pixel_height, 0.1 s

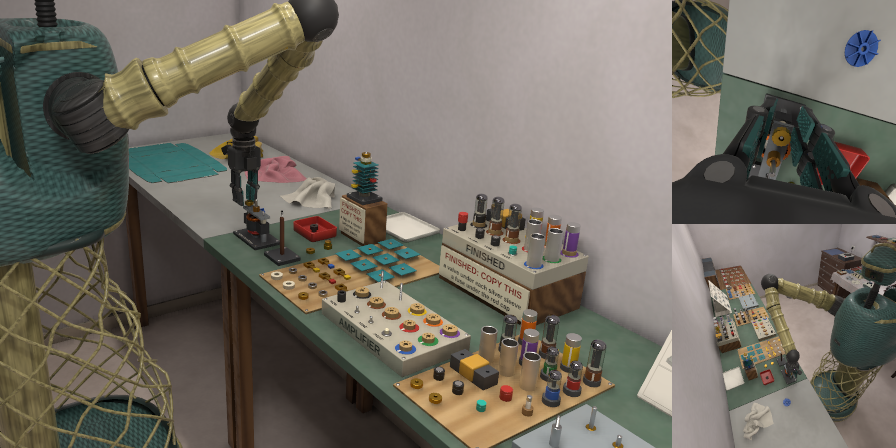R -245 708 1912, -1 100 -1, 84 1 55, 29. Base. Camera 819, 1 38 92, 100 -2 0

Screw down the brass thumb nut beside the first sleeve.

R247198111500500500499 B500500500
